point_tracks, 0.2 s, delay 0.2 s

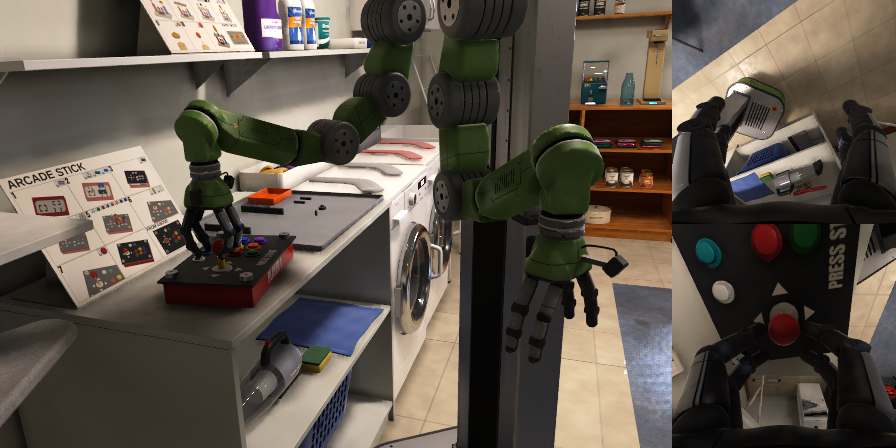R -248 51 1140, 5 95 29, 94 6 -33, 38, tips 18 -27 147, 18 27 147, -18 27 147, -18 -27 147. L 317 156 815, 5 95 29, -79 22 -58, 126, tips 18 74 147, 18 -74 147, -18 -74 147, -18 74 147. Base. Camera 477, -5 -96 -29
0: (206.9, 190.9, 1.105)
1: (201.4, 247.0, 1.150)
2: (226.1, 249.0, 1.131)
3: (0.018, -0.027, 0.147)
4: (0.018, 0.027, 0.147)
5: (-0.018, 0.027, 0.147)
6: (-0.018, -0.027, 0.147)
10: (558.1, 252.4, 0.780)
11: (522.7, 347.1, 0.773)
12: (579.1, 314.1, 0.857)
13: (0.018, 0.074, 0.147)
14: (0.018, -0.074, 0.147)
15: (-0.018, -0.074, 0.147)
16: (-0.018, 0.074, 0.147)
base: (0.000, 0.000, 0.000)

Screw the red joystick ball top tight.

0: (214.9, 190.4, 1.106)
1: (207.8, 250.6, 1.127)
2: (234.4, 244.5, 1.156)
10: (558.2, 252.3, 0.780)
11: (522.8, 346.9, 0.773)
12: (579.2, 314.1, 0.857)
